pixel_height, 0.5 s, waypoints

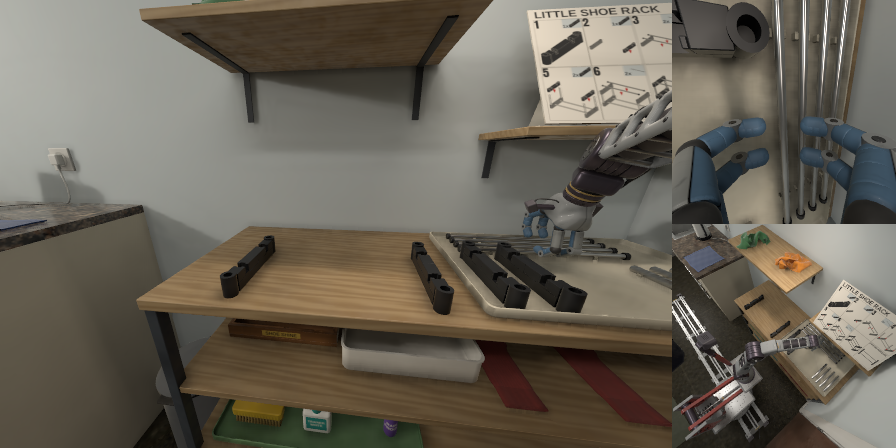R 523 228 536, 5 90 44, 12 -45 89, 33, tips 18 -25 131, 18 24 130, -18 24 131, -18 -24 131. Base. Head 7 18. Camera 271, 0 31 95, 100 0 0

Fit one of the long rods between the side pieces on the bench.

R542246034498500500500t500500500i500500500m500500500r500501500 B500500500 E499500
